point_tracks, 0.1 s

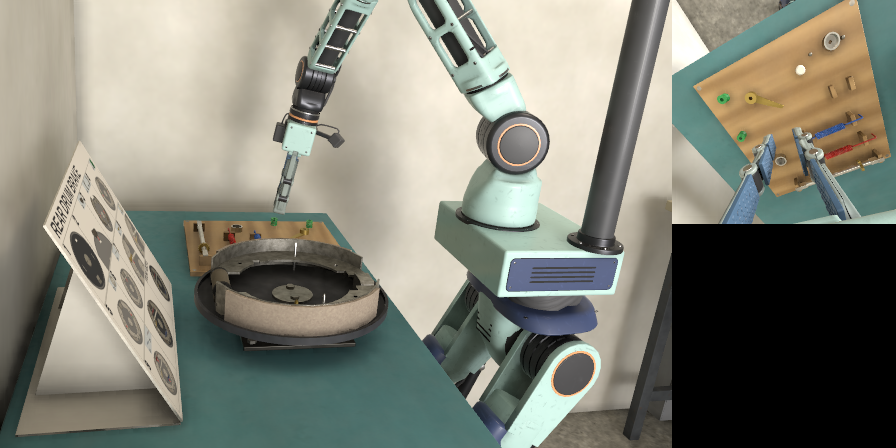R -119 -50 1467, -27 90 33, 5 35 -93, 30. Base. Camera 514, 9 -94 -32
0: (294.1, 147.9, 1.428)
1: (280.4, 196.2, 1.490)
2: (279.8, 203.6, 1.443)
base: (0.000, 0.000, 0.000)

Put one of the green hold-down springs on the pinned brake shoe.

0: (300.2, 152.8, 1.481)
1: (281.3, 197.7, 1.541)
2: (280.1, 204.5, 1.494)
